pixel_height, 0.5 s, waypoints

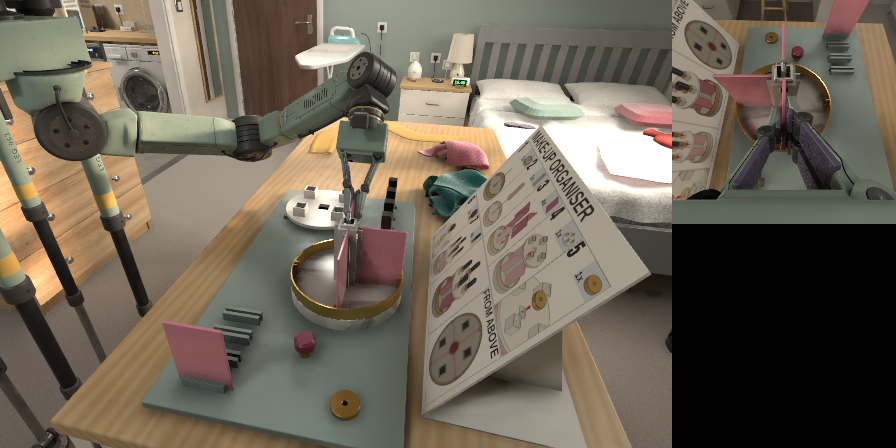R 34 313 561, -13 73 -67, -98 0 19, 3. Base. Camera 458, 1 52 85, 100 -1 0

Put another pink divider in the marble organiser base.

R352214131500500500497 B500499500
